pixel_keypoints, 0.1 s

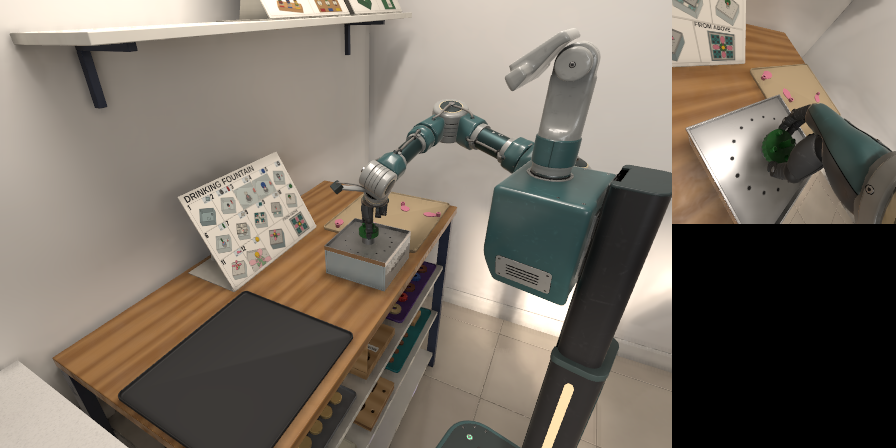R 95 13 1119, 3 88 48, 2 -48 88, 52, tips 16 13 124, 24 79 126, 6 80 125, -10 42 56, -22 42 51. Base. Camera 1565, -3 -88 -48

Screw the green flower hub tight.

R532449499532516496531494502t500499500i500501500m500501500r500499500l501499500 B500500500
